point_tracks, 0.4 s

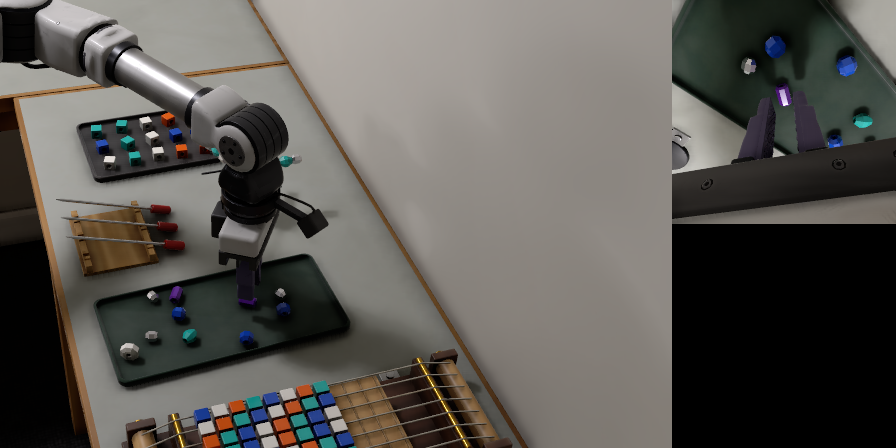R -110 75 1291, -7 77 63, -21 61 -76, 19. Base. Camera 930, 7 -77 -64
0: (249.5, 208.3, 1.215)
1: (252.2, 272.0, 1.306)
2: (243.9, 292.1, 1.276)
base: (0.000, 0.000, 0.000)

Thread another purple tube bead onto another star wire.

0: (248.6, 214.0, 1.220)
1: (251.3, 277.0, 1.311)
2: (243.0, 297.1, 1.282)
